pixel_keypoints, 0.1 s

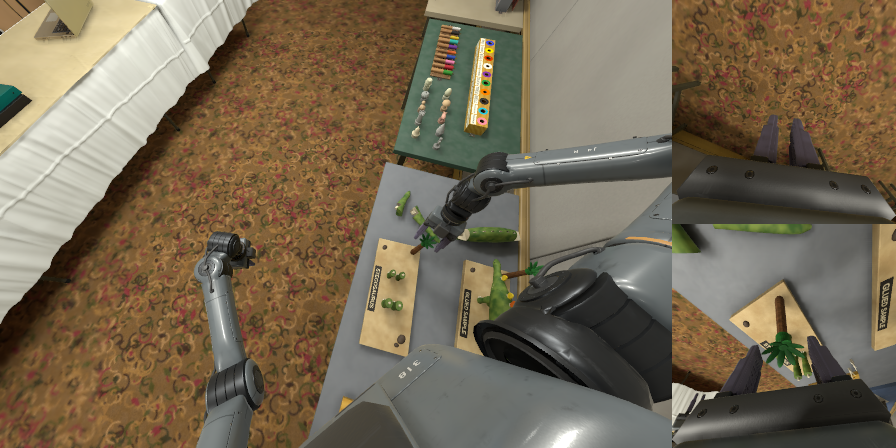R 298 55 726, -21 60 77, 80 55 -21, 64. L -317 134 832, 0 36 93, -7 -93 36, 20. Base. Camera 854, 0 -36 -93

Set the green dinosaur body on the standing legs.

R613489490 L401540500
